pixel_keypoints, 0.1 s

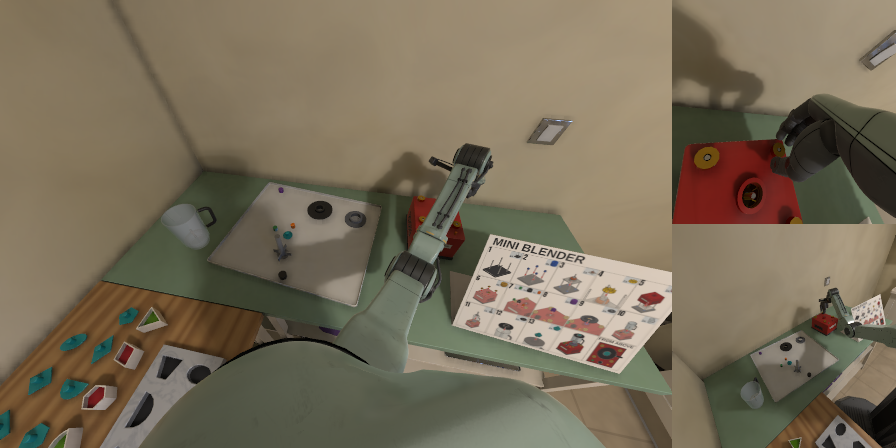R 427 -91 813, 0 65 76, 73 -52 44, 30, tips 20 31 148, 31 81 150, 9 81 149, -14 49 79. Base. Head -29 49. Camera 713, 0 -65 -76

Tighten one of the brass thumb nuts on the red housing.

R630424507613468508617460504t500500500i500500500m500500500r500500501 B500500500
